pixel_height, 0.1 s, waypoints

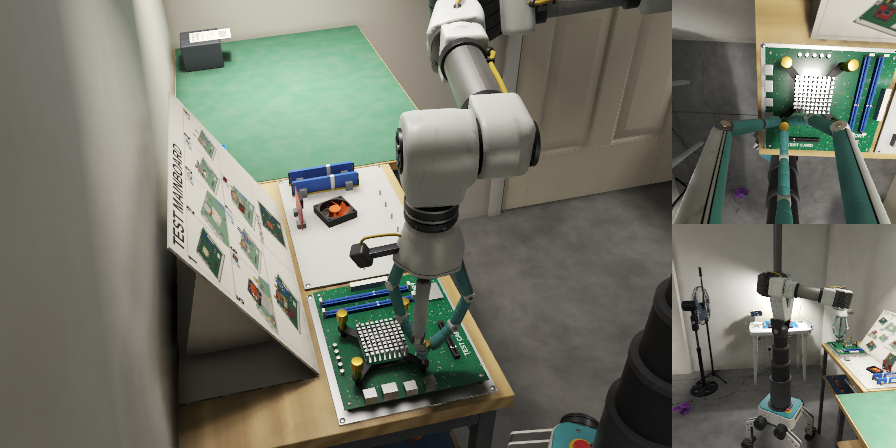R 80 618 557, -1 100 0, 27 0 96, 10, tips 0 -12 199, 10 6 199, -10 6 199. Camera 681, -3 60 80, 100 6 0

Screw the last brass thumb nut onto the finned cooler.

R424347055500501499490t500511496i486491493m514492494
